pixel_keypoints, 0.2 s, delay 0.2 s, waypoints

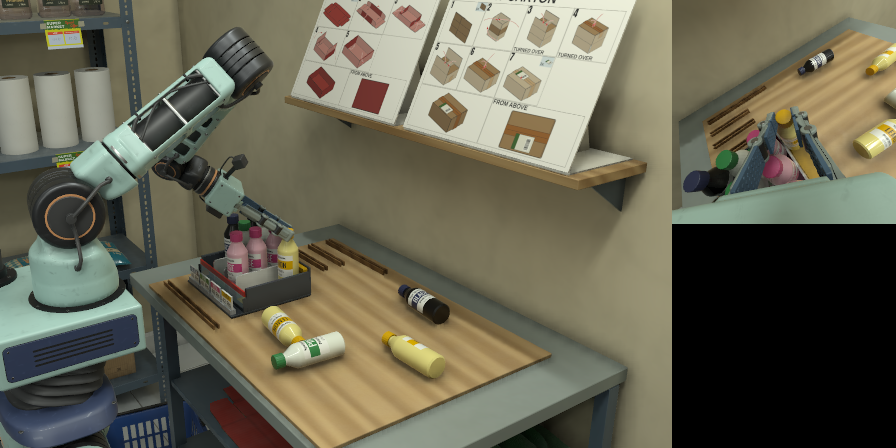R -116 11 1600, 78 51 35, 18 35 -92, 26. Base. Camera 726, -1 -94 -34

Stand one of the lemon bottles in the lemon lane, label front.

R400465500446506493446511508 B501501500
